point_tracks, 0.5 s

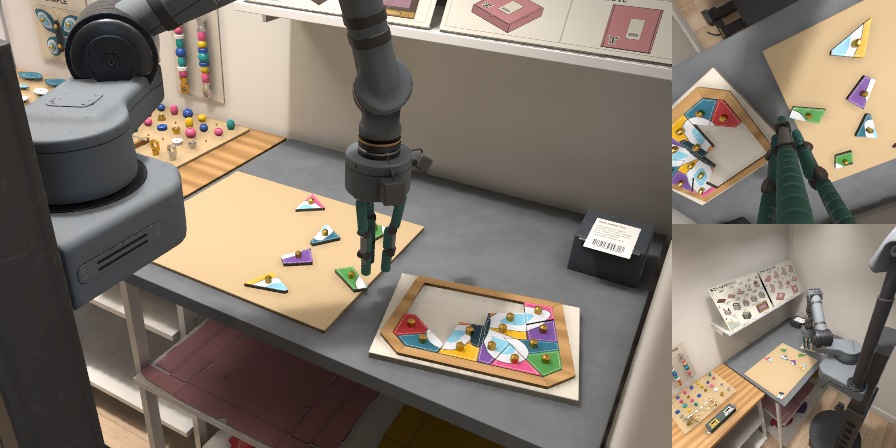R 62 62 1068, -1 86 51, -98 -12 19, 24. Base. Camera 666, 1 -86 -50
0: (375.9, 196.8, 1.007)
1: (386.2, 262.8, 1.064)
2: (359.9, 259.3, 1.072)
base: (0.000, 0.000, 0.000)

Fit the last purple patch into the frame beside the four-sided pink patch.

0: (309.1, 173.2, 1.081)
1: (322.1, 235.8, 1.139)
2: (297.5, 233.8, 1.144)
